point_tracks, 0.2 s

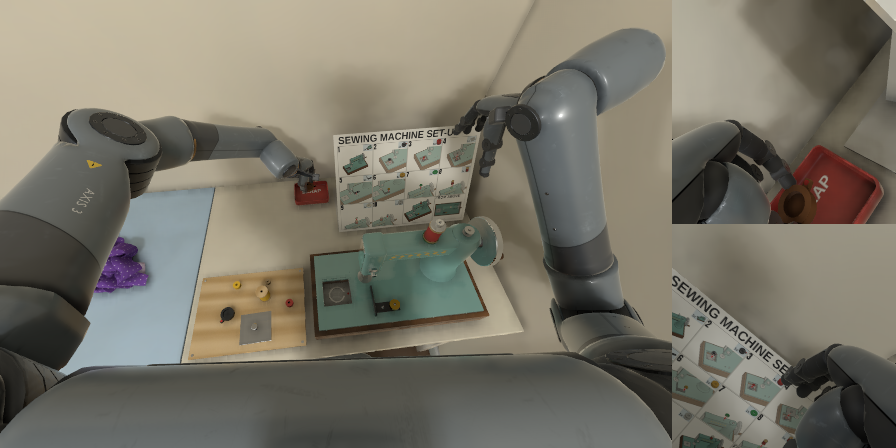R 275 -152 493, 5 51 86, -8 -86 51, 96, tips 17 -13 122, 29 106 123, 6 107 125, -18 107 121. L -99 -133 832, 0 55 83, -22 81 -54, 15, tips 17 -25 124, 26 -70 125, 6 -44 67, -13 -42 60. Base. Camera 695, 0 -54 -84
0: (505.5, 88.4, 0.389)
1: (484.1, 168.6, 0.463)
2: (462.6, 128.0, 0.522)
3: (0.017, -0.013, 0.122)
4: (0.029, 0.106, 0.123)
5: (0.006, 0.107, 0.125)
6: (-0.018, 0.107, 0.121)
10: (301.6, 156.0, 0.732)
11: (304.1, 187.5, 0.822)
12: (307.1, 179.9, 0.841)
13: (0.017, -0.025, 0.124)
14: (0.026, -0.070, 0.125)
15: (0.006, -0.044, 0.067)
16: (-0.013, -0.042, 0.060)
base: (0.000, 0.000, 0.000)

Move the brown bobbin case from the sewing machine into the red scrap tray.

0: (505.5, 88.4, 0.389)
1: (484.2, 168.6, 0.463)
2: (462.7, 128.0, 0.522)
4: (0.029, 0.106, 0.124)
10: (301.6, 156.0, 0.732)
11: (304.8, 185.8, 0.826)
12: (306.4, 181.5, 0.837)
13: (0.018, -0.030, 0.123)
14: (0.026, -0.066, 0.124)
15: (0.006, -0.044, 0.066)
